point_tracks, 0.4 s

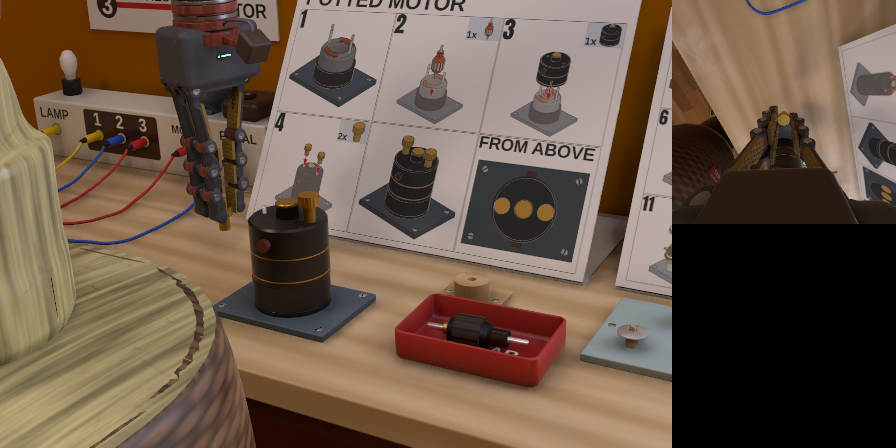R -118 -29 992, 5 93 36, 74 -27 61, 18. Camera 411, -5 -93 -36
0: (210.6, 81.8, 0.950)
1: (206.4, 200.2, 0.981)
2: (236.1, 191.0, 1.004)

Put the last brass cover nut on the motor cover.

0: (214.4, 11.6, 0.907)
1: (224.0, 138.0, 0.934)
2: (225.5, 129.8, 0.964)
